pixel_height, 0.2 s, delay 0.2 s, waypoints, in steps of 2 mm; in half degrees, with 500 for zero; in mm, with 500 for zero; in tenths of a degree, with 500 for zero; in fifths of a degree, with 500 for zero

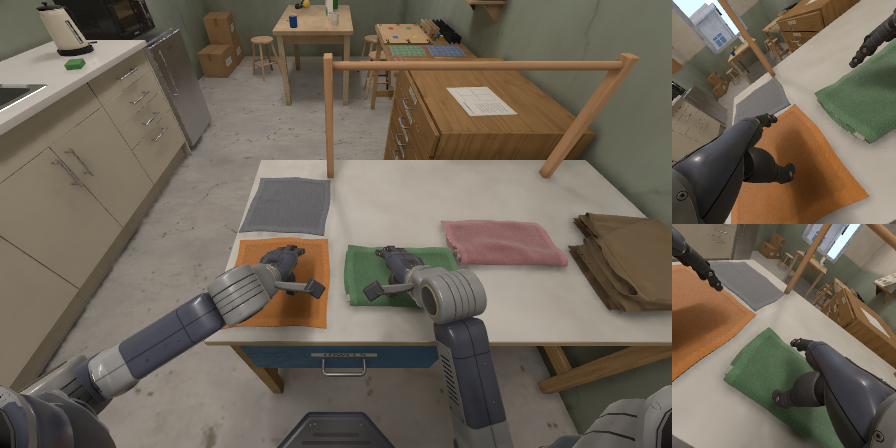R 117 544 299, -11 99 6, -8 -7 99, 85, tips 15 33 125, 25 130 110, 4 136 116, -15 131 110, -34 117 93. L -95 544 303, 10 99 6, -6 7 -100, 82, tips 16 -36 124, 24 -130 110, 4 -137 116, -15 -131 110, -34 -117 93. Base. Head 0 48. Camera 1419, 0 74 67, 100 0 0

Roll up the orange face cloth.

R386285438500500499499t499500500i500500500m500500501r500500500l500500500 L293283437501501501500t500499500i501500500m500500500r500499500l500500500 B479604501 E504502
